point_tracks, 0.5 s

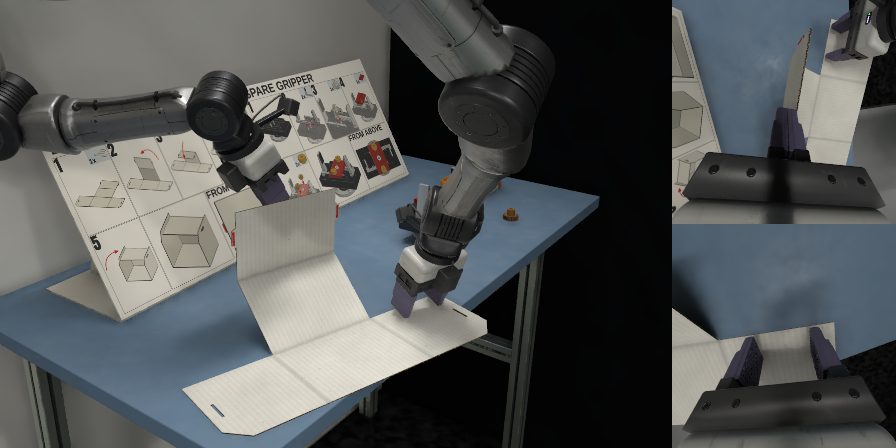R 131 119 1199, -20 77 61, 81 -22 55, 59. L -91 -38 1121, 39 70 60, 59 31 -75, 0. Base. Camera 584, 0 -93 -38
0: (438.8, 240.9, 1.126)
1: (398.4, 304.7, 1.177)
2: (435.7, 290.9, 1.221)
10: (235.6, 135.2, 1.049)
11: (277.1, 199.2, 1.114)
12: (270.1, 195.4, 1.129)
base: (0.000, 0.000, 0.000)

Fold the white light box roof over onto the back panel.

0: (437.9, 246.2, 1.127)
1: (397.1, 309.3, 1.179)
2: (435.1, 295.4, 1.222)
10: (267.2, 141.4, 0.992)
11: (320.5, 217.7, 1.029)
12: (286.0, 200.3, 1.094)
